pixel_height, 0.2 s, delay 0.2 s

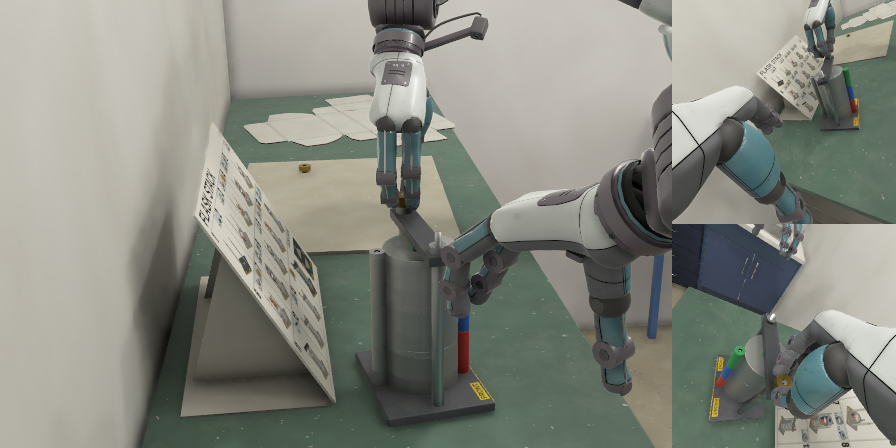R 72 376 1087, -1 100 0, -25 0 -97, 14, tips 22 41 152, 34 75 155, 8 76 154. L 154 359 669, -4 97 23, 69 19 -70, 119, tips 22 14 152, 30 -130 154, 6 -130 154. Base. Camera 620, -1 36 93, 100 4 0

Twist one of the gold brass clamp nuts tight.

R405188244500552500486t502529488i497483494m500484493 L539328262500500500500 B500500500
